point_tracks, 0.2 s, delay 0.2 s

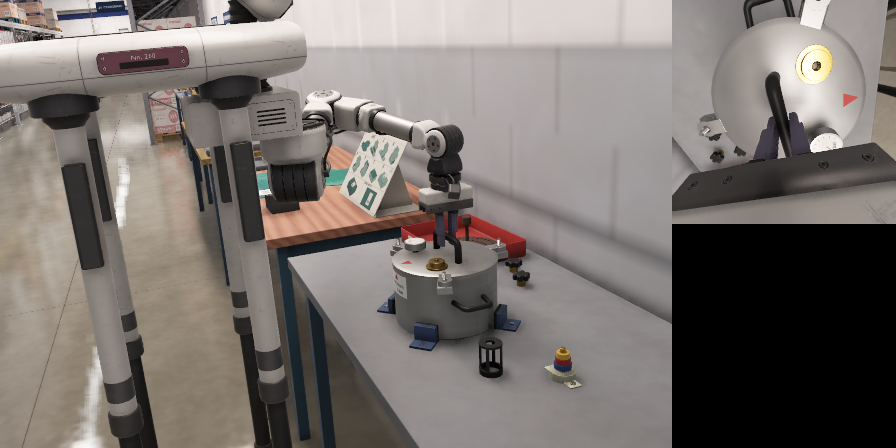R 249 35 1436, 8 95 29, -96 15 -25, 16. Base. Camera 660, -9 -95 -29
0: (444.4, 186.9, 1.401)
1: (453.0, 237.5, 1.440)
2: (438.6, 240.0, 1.431)
base: (0.000, 0.000, 0.000)

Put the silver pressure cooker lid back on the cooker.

0: (444.3, 186.9, 1.401)
1: (458.0, 236.6, 1.444)
2: (433.5, 240.9, 1.428)
